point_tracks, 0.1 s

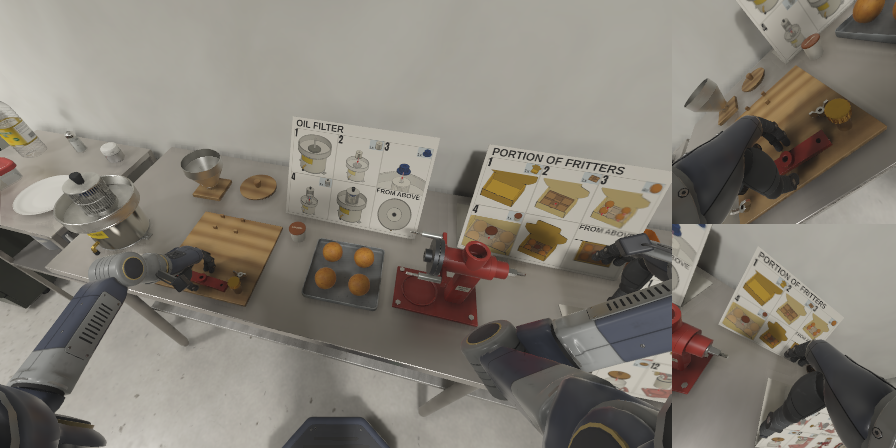R 476 103 506, 0 65 76, 42 -69 59, 96, tips 15 -12 123, 21 106 124, 4 106 125, -13 107 122, -28 104 102. L -358 143 764, 0 64 77, -32 73 -61, 42, tips 15 -18 124, 24 -75 125, 6 -75 126, -10 -40 66, -21 -39 60. Base. Head 0 50. Camera 1525, 0 -64 -77
0: (664.8, 240.6, 0.414)
1: (609.4, 309.8, 0.472)
2: (601.0, 256.3, 0.540)
3: (0.015, -0.012, 0.123)
4: (0.021, 0.106, 0.124)
5: (0.004, 0.106, 0.125)
6: (-0.013, 0.107, 0.122)
7: (-0.028, 0.104, 0.102)
10: (182.1, 251.0, 0.672)
11: (193.4, 286.5, 0.746)
12: (207.5, 266.9, 0.783)
13: (0.015, -0.018, 0.124)
14: (0.024, -0.075, 0.125)
15: (0.006, -0.075, 0.126)
16: (-0.010, -0.040, 0.066)
17: (-0.021, -0.039, 0.060)
base: (0.000, 0.000, 0.000)
head: (0.002, 0.871)

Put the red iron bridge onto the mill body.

0: (665.1, 240.7, 0.414)
1: (609.5, 309.9, 0.472)
2: (601.0, 256.4, 0.540)
10: (182.7, 251.9, 0.675)
11: (193.9, 287.2, 0.748)
12: (207.9, 267.6, 0.786)
13: (0.015, -0.018, 0.125)
15: (0.006, -0.076, 0.126)
